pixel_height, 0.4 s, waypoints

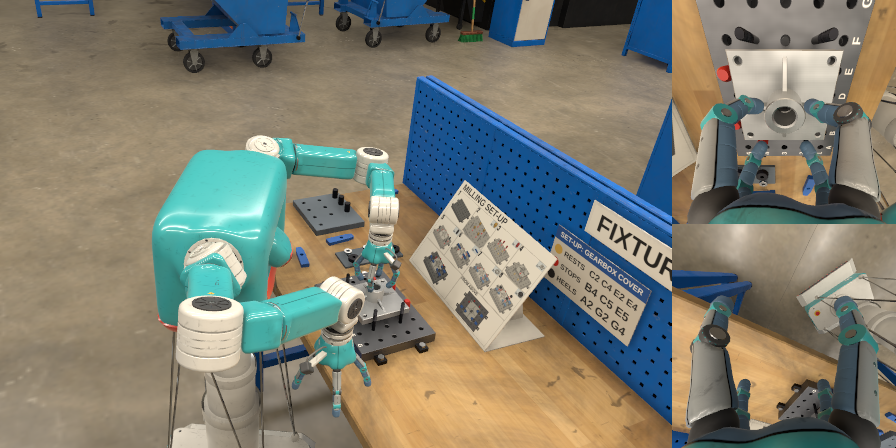R 49 913 865, -1 100 0, -12 0 99, 126, tips 0 -73 123, 72 0 123, 0 72 123, -72 0 123. L 164 962 1279, 0 100 -1, -34 -1 -94, 62, tips 0 37 123, 37 0 123, 0 -38 123, -37 0 123. Base. Camera 1079, 3 53 85, 100 -6 0

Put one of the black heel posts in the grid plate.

R331381166t500500500i500500500m500500500 L366240138500500500501t500500500i500500500m500499500r500500500 B500500500
